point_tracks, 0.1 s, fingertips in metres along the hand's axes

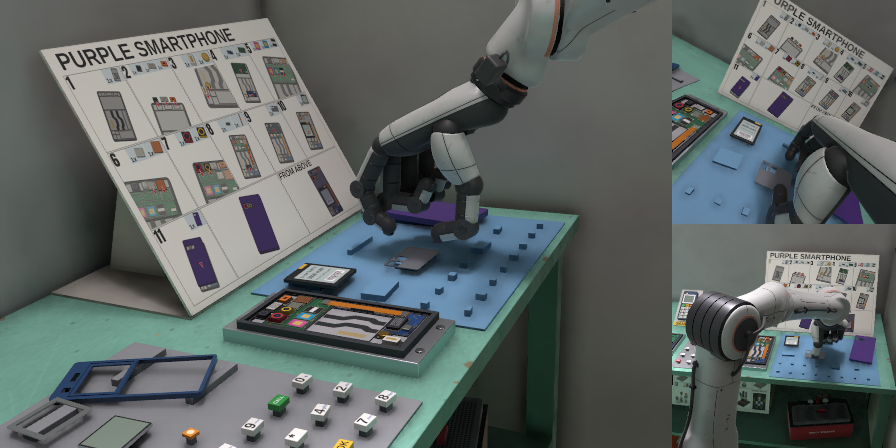R 91 19 947, -4 98 21, -83 -15 54, 27, tips 23 33 154, 24 101 156, 8 61 105, -14 57 94, -30 55 85. Base. Camera 1098, -5 -95 -30
0: (419.3, 136.9, 0.921)
1: (430.8, 242.2, 0.934)
2: (395.3, 235.7, 0.959)
3 thumb: (0.023, 0.033, 0.154)
4 index: (0.024, 0.101, 0.156)
5 middle: (0.008, 0.061, 0.105)
6 ring: (-0.014, 0.057, 0.094)
7 little: (-0.030, 0.055, 0.085)
base: (0.000, 0.000, 0.000)

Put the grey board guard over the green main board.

0: (420.0, 151.1, 0.925)
1: (431.3, 256.0, 0.937)
2: (396.0, 249.1, 0.962)
3 thumb: (0.023, 0.032, 0.154)
4 index: (0.023, 0.101, 0.156)
5 middle: (0.009, 0.061, 0.105)
7 little: (-0.030, 0.056, 0.085)
